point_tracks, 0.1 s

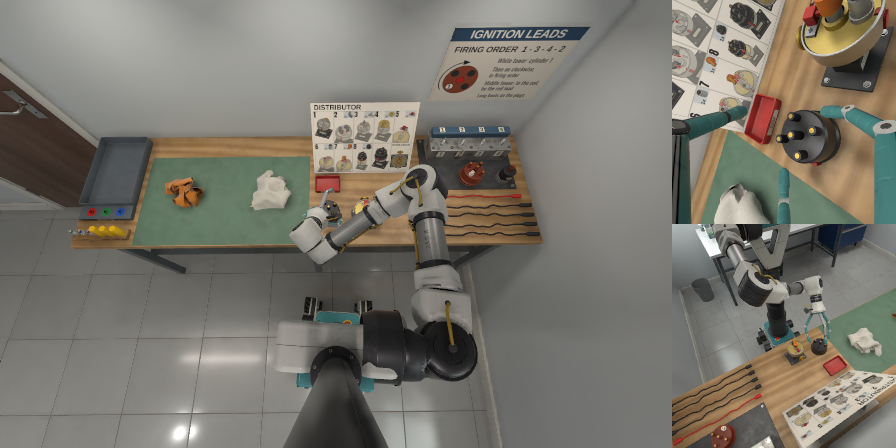R -30 -75 1132, 21 -37 90, -20 89 42, 109, tips 0 -61 200, 52 30 200, -52 30 200. Base. Camera 1923, 0 -36 -93
0: (319.3, 214.5, 1.024)
1: (330.5, 188.6, 1.105)
2: (324.3, 218.5, 1.159)
3: (0.000, -0.061, 0.200)
4: (0.052, 0.030, 0.200)
5: (-0.052, 0.030, 0.200)
base: (0.000, 0.000, 0.000)

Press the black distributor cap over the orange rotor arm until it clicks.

0: (320.6, 214.6, 1.054)
1: (331.7, 189.2, 1.134)
2: (325.4, 218.3, 1.189)
4: (0.053, 0.031, 0.200)
5: (-0.053, 0.031, 0.200)
